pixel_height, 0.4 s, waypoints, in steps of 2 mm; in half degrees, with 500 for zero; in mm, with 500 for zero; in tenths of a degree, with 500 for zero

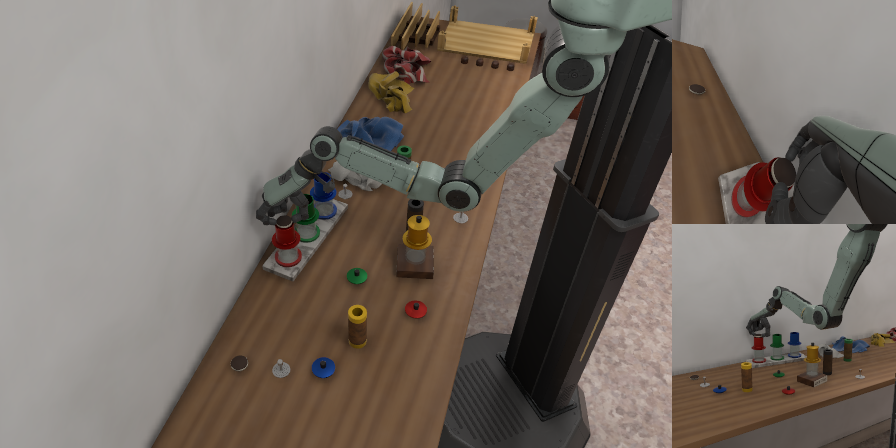R -169 1180 1201, -1 100 0, -98 -1 -18, 23, tips 22 27 129, 22 85 130, 8 53 78, -13 50 69. Base. Camera 2180, -2 70 71, 100 3 0

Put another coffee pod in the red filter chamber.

R283219506500500500509t499494502i499506502m500499505r500499504 B500500500
